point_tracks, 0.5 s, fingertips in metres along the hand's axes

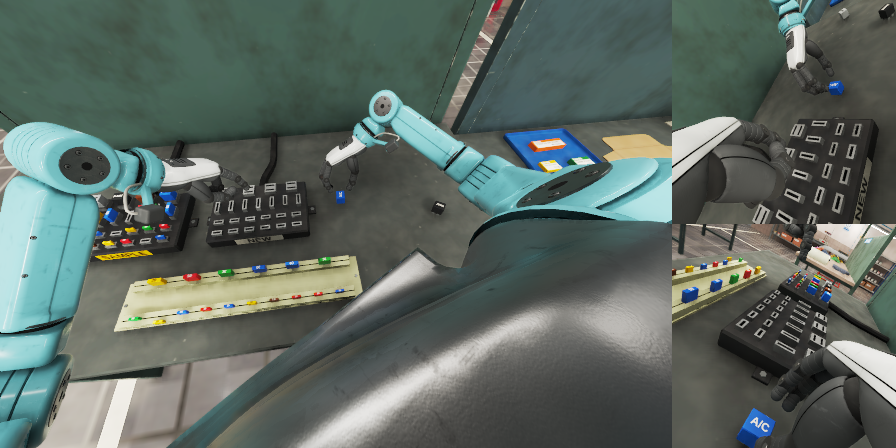R 11 -105 628, -1 74 67, -100 3 -5, 36, tips 15 21 124, 24 73 126, 7 72 125. L -237 -39 459, 0 54 84, -46 75 -48, 0, tips 33 -78 95, 29 -110 122, 6 -40 64. Base. Camera 528, 0 -54 -84
0: (340.0, 143.6, 0.548)
1: (348.7, 185.3, 0.630)
2: (328.8, 185.7, 0.627)
3 thumb: (0.015, 0.021, 0.124)
4 index: (0.024, 0.073, 0.126)
5 middle: (0.007, 0.072, 0.125)
10: (186.9, 157.9, 0.358)
11: (216.0, 207.3, 0.454)
12: (222.9, 200.4, 0.464)
13 thumb: (0.033, -0.078, 0.095)
14 index: (0.029, -0.110, 0.122)
15 middle: (0.006, -0.040, 0.064)
base: (0.000, 0.000, 0.000)

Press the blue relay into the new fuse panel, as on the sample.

0: (339.6, 149.2, 0.553)
1: (348.9, 189.6, 0.635)
2: (329.2, 190.5, 0.632)
3 thumb: (0.015, 0.022, 0.124)
10: (201.2, 156.1, 0.381)
11: (225.9, 203.4, 0.478)
12: (232.6, 197.1, 0.487)
14 index: (0.029, -0.110, 0.121)
15 middle: (0.005, -0.040, 0.064)
